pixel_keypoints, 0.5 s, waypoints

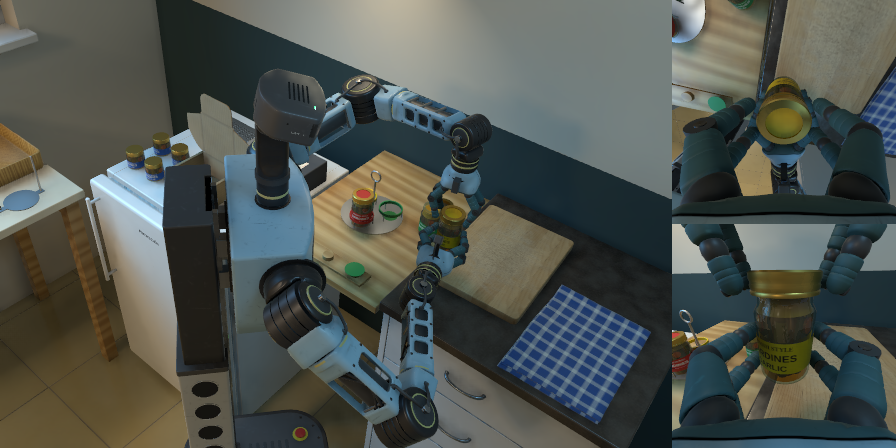R 268 30 1536, 42 -57 71, 91 30 -29, 49, tips 19 -32 130, 19 34 131, -19 34 131, -19 -32 131. L 274 -24 1495, -5 77 64, 90 31 -30, 58, tips 19 37 130, 19 -37 131, -19 -37 131, -19 37 131. Base. Camera 1158, 5 -77 -64

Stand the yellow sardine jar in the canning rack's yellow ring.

R594563500599512498621522501t500540481i500443464m500443464r500556464 L625420500626490502605477499t500487500i500512500m500512500r500488500 B500500500
